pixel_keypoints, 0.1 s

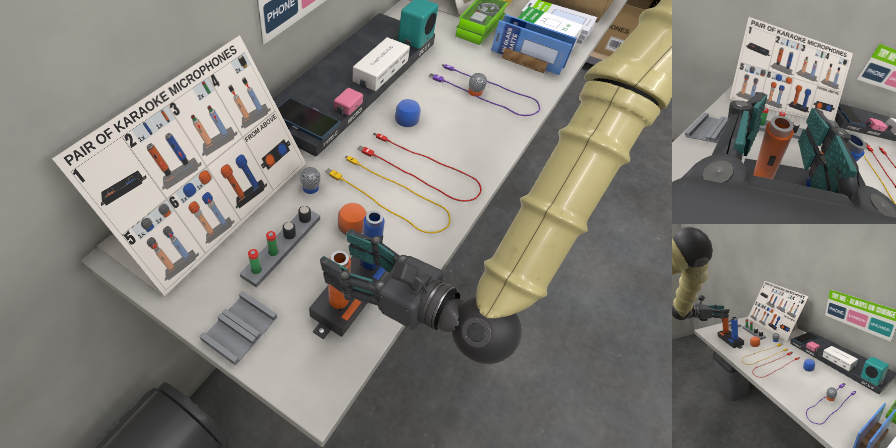R 15 54 778, -78 -36 52, 62 -61 50, 53. Base. Camera 815, 1 -62 -79

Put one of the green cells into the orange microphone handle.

R563556446484538469508502462 B500500500
